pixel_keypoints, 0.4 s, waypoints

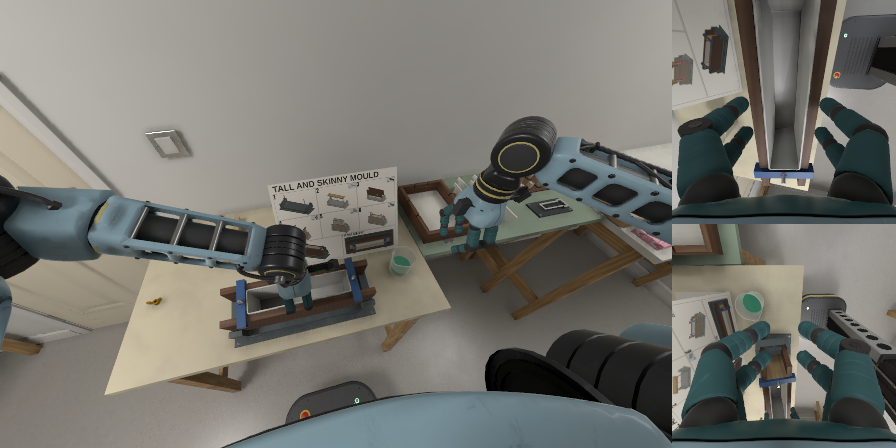R 267 31 491, 0 64 77, 23 75 -62, 28, tips 19 -22 131, 19 22 131, -19 22 131, -19 -22 131. L -89 148 528, -5 48 88, 22 86 -46, 72, tips 19 44 131, 19 -44 131, -19 -44 131, -19 44 131. Base. Head -13 50. Camera 1574, 0 -64 -77

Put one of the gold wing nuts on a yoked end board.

R648460499613505503627534495i500500500m500500500r500500499 L453564442463622448457558458t500500500i500499500m500499500r500501500 B500500500 E500500
